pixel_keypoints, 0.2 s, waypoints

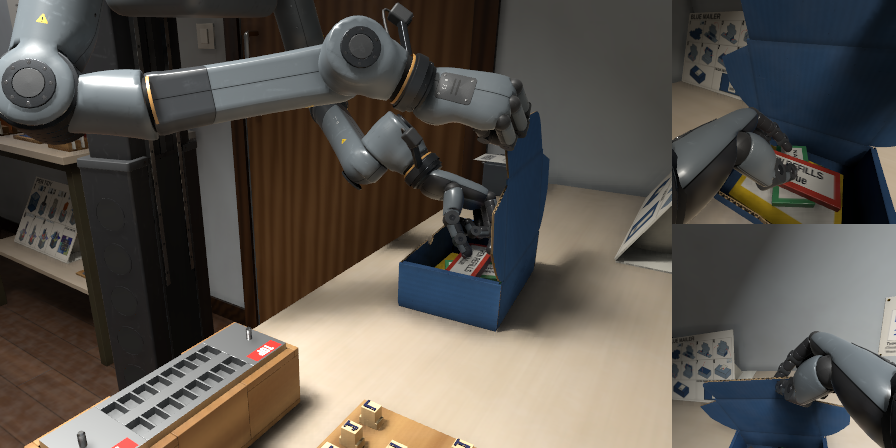R 216 -114 667, 59 40 70, 74 9 -67, 0, tips 16 42 122, 24 53 124, 6 44 65, -13 41 58. L 215 35 818, 9 95 -29, -99 5 -14, 9, tips 18 -29 124, 25 -64 125, 6 -44 75, -13 -40 66. Base. Camera 376, -1 -94 -34

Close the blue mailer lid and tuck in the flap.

R615292525658372512672367511t506533482i497467478m500501498r500500499 L627427501629537501649535502t497502500i500500500m500500500r500499500 B500500500
